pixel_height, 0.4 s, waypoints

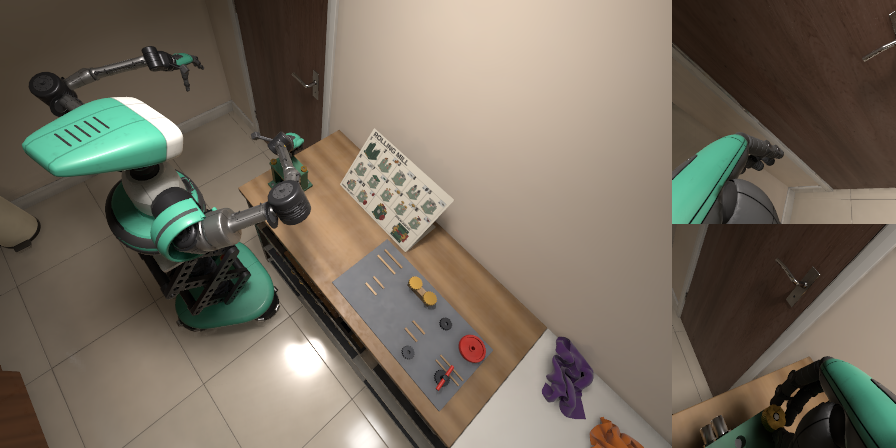R -111 1037 866, 2 100 6, 30 -7 95, 9, tips 10 35 122, 26 64 125, 6 54 123, -10 43 56, -22 42 51. L -524 930 1153, 6 98 20, -34 21 -92, 96, tips 15 12 123, 21 -106 124, 4 -106 125, -13 -107 122, -28 -104 102. Base. Camera 1187, 7 88 46, 100 -7 0

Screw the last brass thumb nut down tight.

R288152152500535500492t517521491i494478491m499491496r500499500l500500500 L193076258500500500500
